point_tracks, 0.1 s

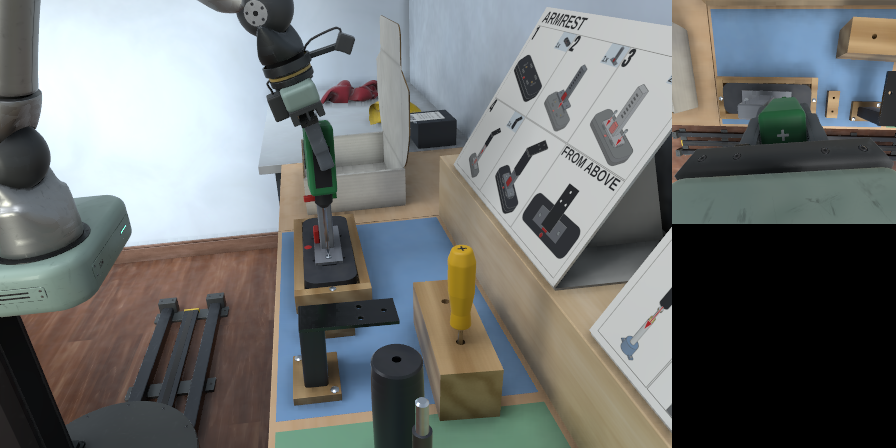R -20 -104 807, 33 82 46, 17 43 -89, 42. Camera 485, -7 -90 -44
0: (292.5, 80.0, 0.751)
1: (318.6, 148.6, 0.834)
2: (324.8, 161.3, 0.779)

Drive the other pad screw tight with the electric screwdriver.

0: (292.2, 78.3, 0.750)
1: (318.9, 148.1, 0.829)
2: (324.0, 158.7, 0.783)
